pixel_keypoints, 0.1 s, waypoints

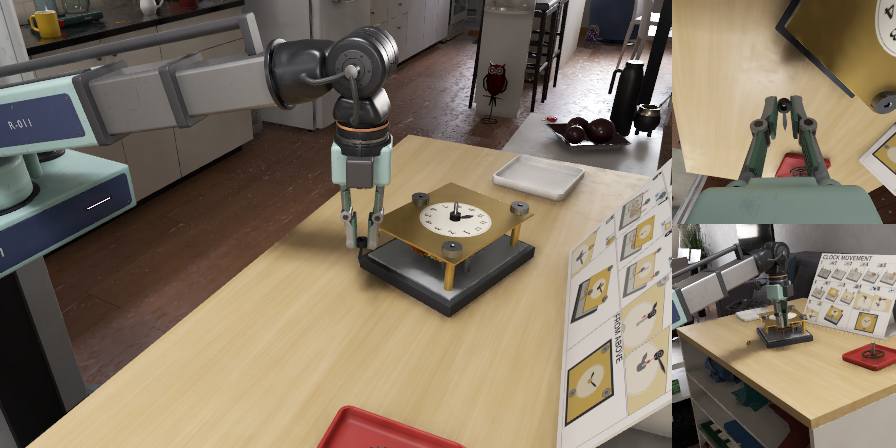R 35 14 749, 2 87 50, 99 4 -11, 15. Base. Camera 489, -1 -87 -50

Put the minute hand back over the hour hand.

R572344524561469521576469524 B500500500
